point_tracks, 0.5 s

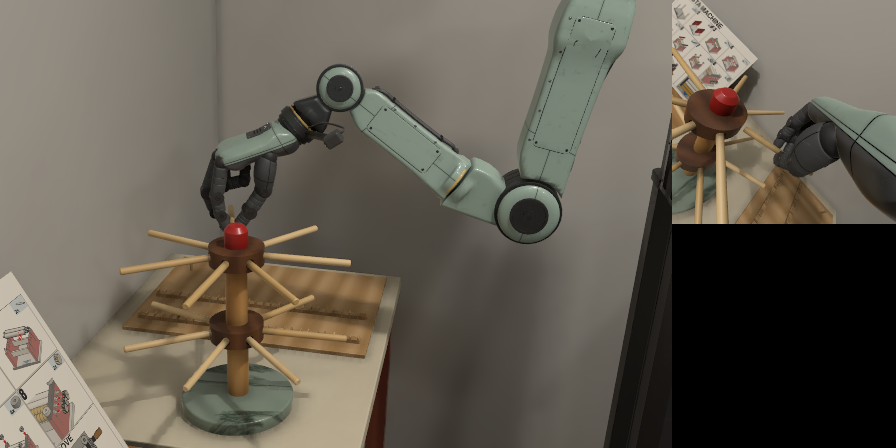R -160 -9 1252, -22 92 34, -96 -15 -22, 4, tips 20 45 148, 31 68 150, 8 69 150, -14 51 67. Camera 712, 3 -93 -36
0: (246.6, 144.5, 1.212)
1: (240.2, 218.5, 1.255)
2: (224.8, 216.1, 1.249)
3: (0.020, 0.045, 0.148)
4: (0.031, 0.068, 0.150)
5: (0.008, 0.069, 0.150)
6: (-0.014, 0.051, 0.067)

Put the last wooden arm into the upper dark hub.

0: (249.0, 147.1, 1.198)
1: (241.2, 221.7, 1.240)
2: (228.4, 219.7, 1.236)
3: (0.022, 0.064, 0.142)
4: (0.029, 0.059, 0.146)
5: (0.007, 0.060, 0.146)
6: (-0.013, 0.051, 0.067)
